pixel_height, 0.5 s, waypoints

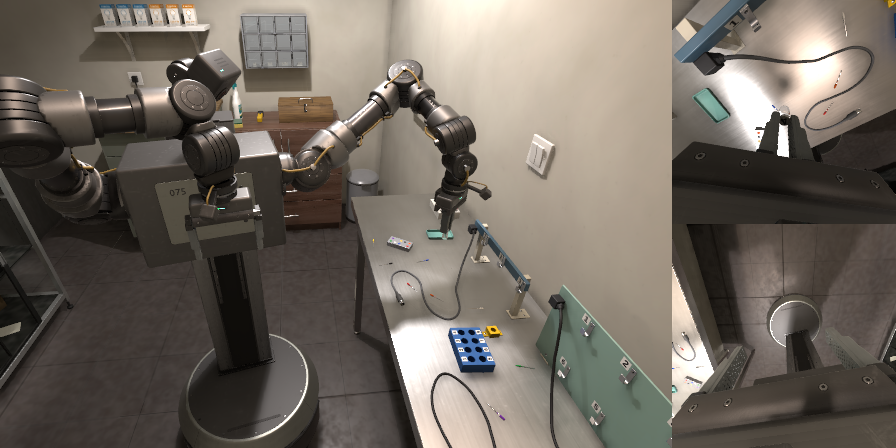R -214 451 603, 0 100 0, -95 0 -30, 110. L 327 599 905, 0 100 -1, -64 -1 -77, 13. Base. Camera 757, 0 55 84, 100 -1 0

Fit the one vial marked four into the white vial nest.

R229247307500500500500 L439194158501500500487 B500500500
